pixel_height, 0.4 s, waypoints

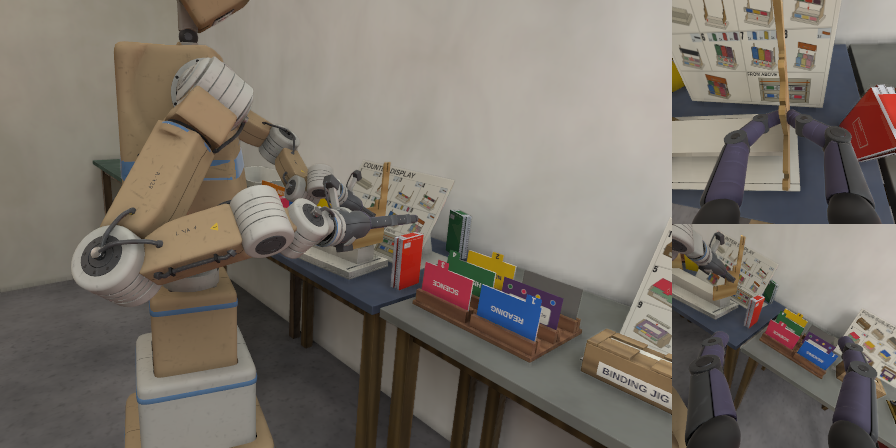R 84 245 851, 55 20 81, 81 -35 -47, 126, tips 0 -74 146, 0 74 147. L 104 353 1314, 56 54 63, 72 5 -69, 0, tips 0 9 144, 0 -7 145. Base. Camera 506, 1 28 96, 100 -5 0

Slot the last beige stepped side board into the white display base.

R374225262500500500500 L365227121502499498500t500472483i500542465 B500500500
